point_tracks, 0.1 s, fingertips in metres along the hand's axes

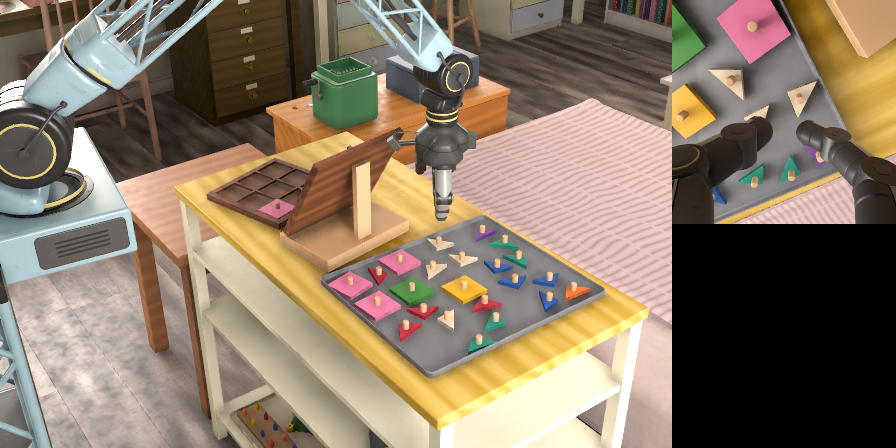R 205 -40 1748, 4 86 51, 1 -51 86, 20, tips 0 -22 176, 30 126 156, 0 21 178, -30 126 156. Base. Camera 983, -4 -86 -51
0: (440.4, 147.7, 1.687)
1: (440.2, 207.8, 1.731)
2: (438.3, 197.8, 1.766)
3 thumb: (0.000, -0.022, 0.176)
4 index: (0.030, 0.126, 0.156)
5 middle: (0.000, 0.021, 0.178)
6 ring: (-0.030, 0.126, 0.156)
base: (0.000, 0.000, 0.000)

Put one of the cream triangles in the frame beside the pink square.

0: (436.1, 170.5, 1.667)
1: (435.9, 230.7, 1.712)
2: (434.1, 220.2, 1.746)
3 thumb: (0.000, -0.022, 0.175)
4 index: (0.030, 0.128, 0.154)
6 ring: (-0.030, 0.128, 0.153)
